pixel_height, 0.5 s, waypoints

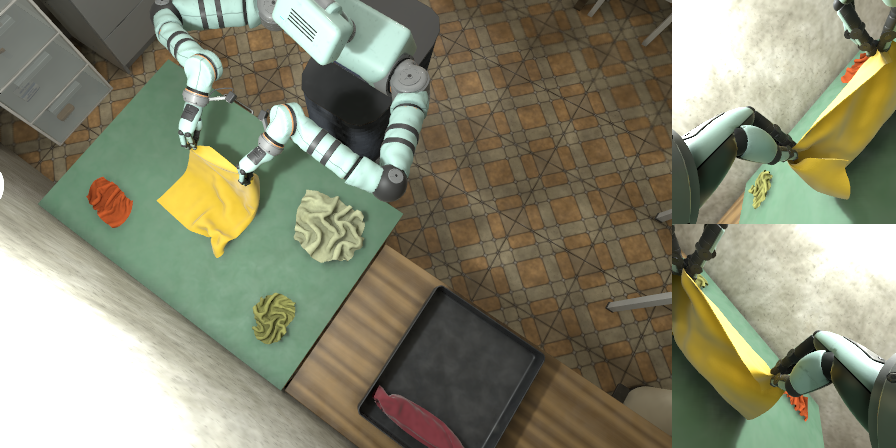R -393 1087 493, -17 92 -35, -39 -39 -84, 0, tips 11 31 104, 18 40 105, 6 41 104. L -245 1088 397, -27 92 -27, 65 38 66, 0, tips 12 -34 105, 19 -43 106, 4 -40 105. Base. Camera 1245, -1 97 25, 100 1 0

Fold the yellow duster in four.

R203140121510500495500t506532482i497478487m498490494 L255172121508500492500t505463478i496525486m500510494 B500500500
